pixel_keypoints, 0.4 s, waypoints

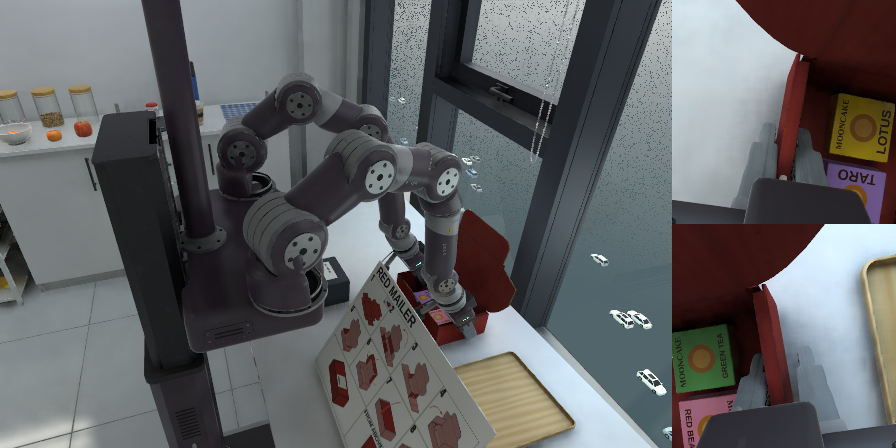R 322 260 1109, 44 67 60, 33 50 -80, 24. L 246 153 1278, 43 67 61, 35 50 -80, 15. Base. Camera 838, 1 -85 -53

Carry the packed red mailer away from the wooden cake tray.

R615615500624648497632663502 L571539501587582503583574498 B500500500
